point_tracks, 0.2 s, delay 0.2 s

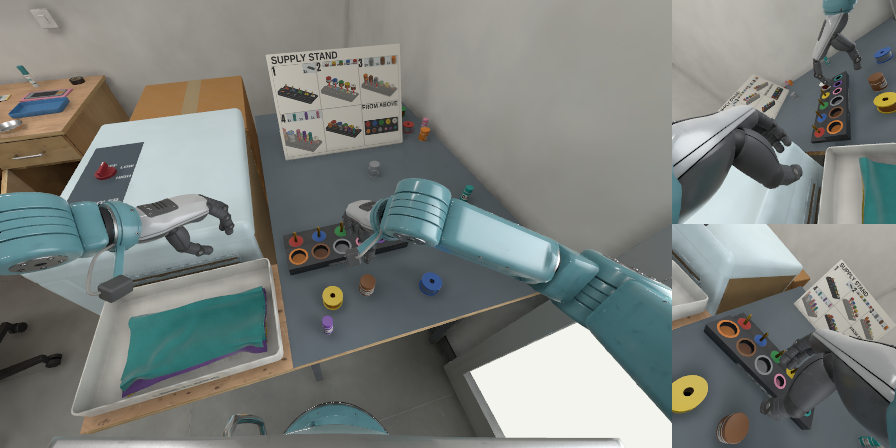R 47 39 520, 0 63 77, -37 -72 59, 61, tips 15 9 124, 21 85 125, 4 85 125. L -218 26 459, 14 46 88, -55 77 -32, 32, tips 15 -23 124, 21 -70 125, 4 -70 125. Base. Head 0 50. Camera 518, 0 -64 -77
0: (362.9, 201.2, 0.427)
1: (366.8, 258.0, 0.496)
2: (350.1, 227.7, 0.544)
3: (0.015, 0.009, 0.124)
4: (0.021, 0.085, 0.125)
5: (0.004, 0.085, 0.125)
10: (167.7, 201.9, 0.354)
11: (205.2, 248.6, 0.451)
12: (225.1, 226.1, 0.468)
13: (0.015, -0.023, 0.124)
14: (0.021, -0.070, 0.125)
15: (0.004, -0.070, 0.125)
base: (0.000, 0.000, 0.000)
head: (0.002, 0.879)

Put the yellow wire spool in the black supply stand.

0: (340.7, 235.1, 0.401)
1: (351.3, 288.8, 0.471)
2: (329.3, 256.6, 0.516)
3: (0.015, 0.008, 0.124)
10: (167.6, 202.0, 0.354)
11: (205.1, 248.6, 0.451)
12: (224.9, 226.2, 0.467)
14: (0.021, -0.071, 0.125)
head: (0.000, 0.879)
